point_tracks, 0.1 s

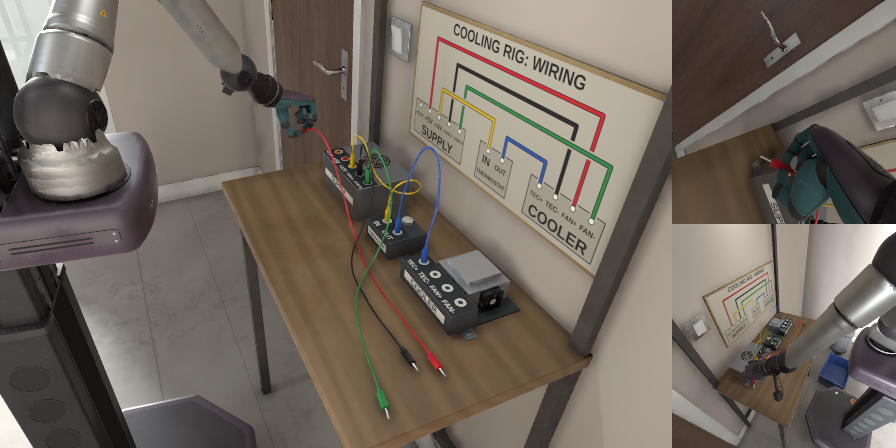R -75 -215 1220, 34 81 48, 61 -58 55, 1, tips 18 35 106, 19 56 107, 7 45 62, -10 43 56, -22 42 51. Base. Camera 660, 0 -81 -58
0: (285.1, 87.7, 1.162)
1: (301.3, 136.3, 1.214)
2: (306.9, 132.1, 1.226)
3: (0.018, 0.035, 0.106)
4: (0.019, 0.056, 0.107)
5: (0.007, 0.045, 0.062)
6: (-0.010, 0.043, 0.056)
7: (-0.022, 0.042, 0.051)
base: (0.000, 0.000, 0.000)

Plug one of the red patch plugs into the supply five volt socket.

0: (289.6, 85.8, 1.156)
1: (314.0, 132.4, 1.196)
2: (318.5, 128.1, 1.208)
3: (0.019, 0.040, 0.102)
4: (0.020, 0.051, 0.104)
5: (0.007, 0.045, 0.061)
6: (-0.010, 0.043, 0.055)
7: (-0.022, 0.042, 0.050)
